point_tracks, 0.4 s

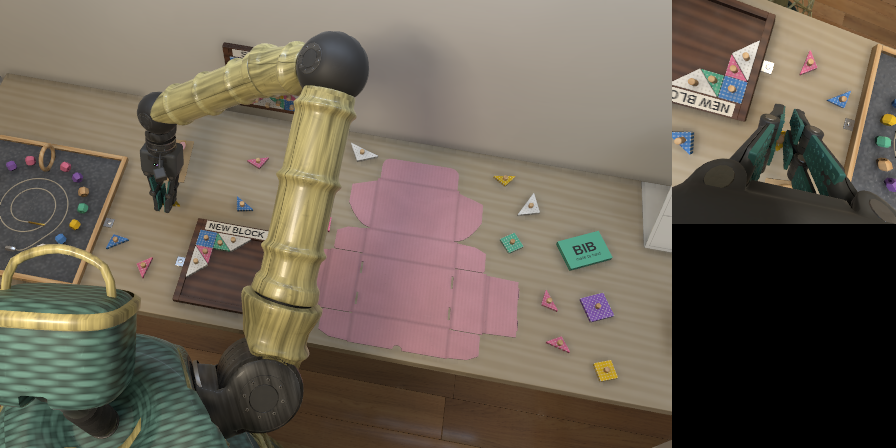R -391 -56 1550, -11 75 65, -98 -18 5, 10. Base. Camera 2251, 3 -47 -88
0: (161.1, 155.7, 1.472)
1: (170.7, 199.8, 1.550)
2: (157.8, 197.4, 1.551)
base: (0.000, 0.000, 0.000)

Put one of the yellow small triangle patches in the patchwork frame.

0: (189.1, 190.1, 1.440)
1: (207.3, 230.2, 1.521)
2: (195.6, 233.5, 1.516)
